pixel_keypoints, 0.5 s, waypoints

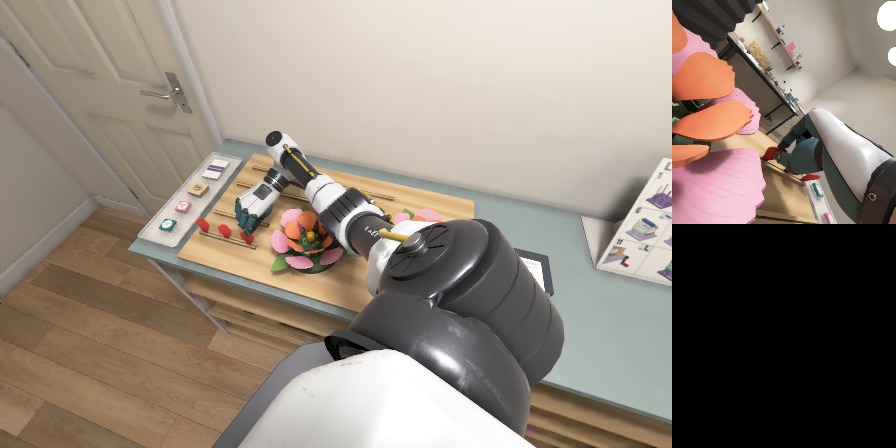R -234 22 760, -45 76 47, -38 32 -87, 0, tips 15 40 124, 16 53 126, 6 43 65, -9 41 58, -21 40 53. Base. Head -53 53. Camera 691, 0 -60 -80

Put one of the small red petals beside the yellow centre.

R431433420419490433413494432t501507498i501493497m500501498r499501499l500501499 B500500500
